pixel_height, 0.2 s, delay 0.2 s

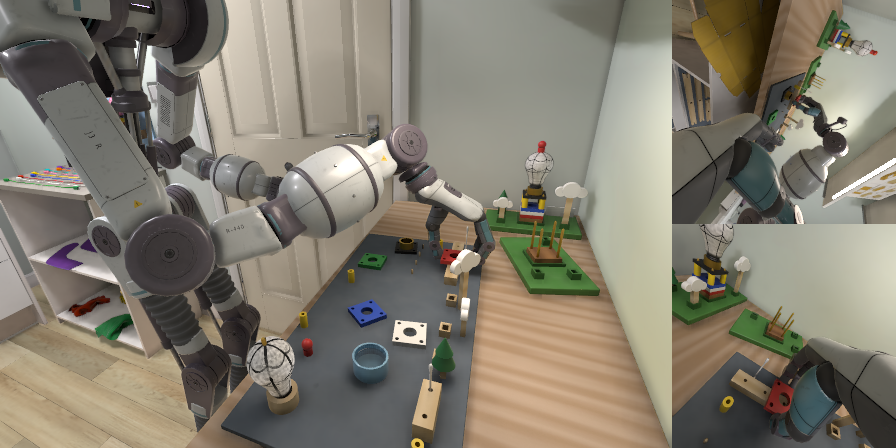R 228 370 654, 0 100 0, 92 0 -40, 48, tips 21 23 153, 30 91 155, 6 91 154. L -97 270 869, 10 -62 -77, -60 -66 45, 119, tips 21 14 152, 30 -130 154, 6 -130 154. Base. Camera 415, -3 40 92, 100 7 0

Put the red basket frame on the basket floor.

R481224106500493499485t501510499i500493499m500497500 L306187146t500500500 B500500500
